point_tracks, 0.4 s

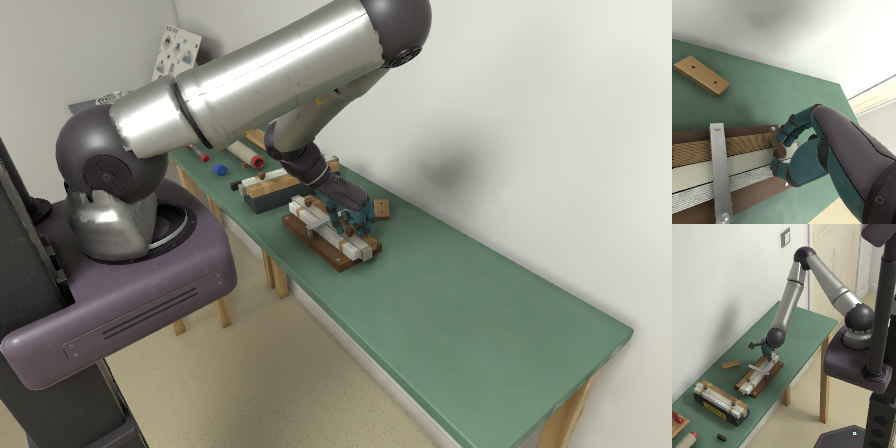R 30 9 932, 5 83 55, 100 -1 -7, 25, tips 15 27 124, 24 66 125, 7 67 125, -10 40 66, -21 39 60. Base. Camera 594, -5 -83 -56
0: (347.5, 176.5, 0.865)
1: (338.7, 227.5, 0.933)
2: (360.1, 227.2, 0.930)
3: (0.015, 0.027, 0.124)
4: (0.024, 0.066, 0.125)
5: (0.007, 0.067, 0.125)
6: (-0.010, 0.040, 0.066)
7: (-0.021, 0.039, 0.060)
base: (0.000, 0.000, 0.000)

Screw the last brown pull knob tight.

0: (346.5, 176.8, 0.864)
1: (342.6, 233.0, 0.916)
2: (354.4, 222.4, 0.946)
3: (0.015, 0.026, 0.124)
4: (0.024, 0.066, 0.126)
7: (-0.022, 0.039, 0.059)
